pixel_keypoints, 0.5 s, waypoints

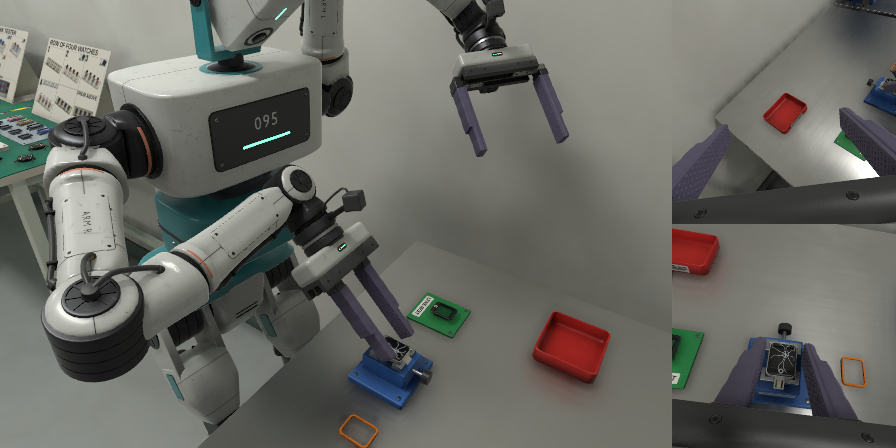R 82 165 667, 58 81 1, -59 42 -69, 43. L 299 -135 761, 20 93 -31, -98 18 -11, 128. Base. Camera 556, 1 -85 -52

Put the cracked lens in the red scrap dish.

R509562494564654483550679506 B500500500
